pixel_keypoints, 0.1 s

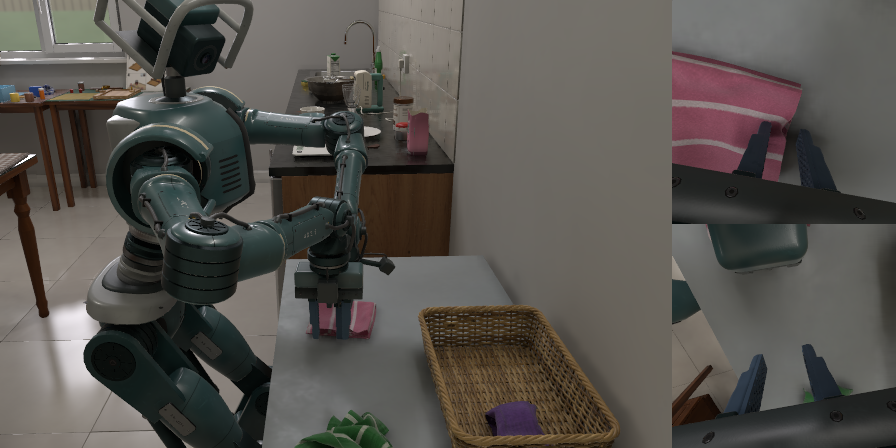R -9 183 1029, 2 93 36, 100 1 -7, 40. L 15 206 1186, 1 93 36, -15 36 -92, 29. Base. Camera 1395, -1 -93 -36

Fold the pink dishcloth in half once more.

L506571503506660506508645499 B500500500
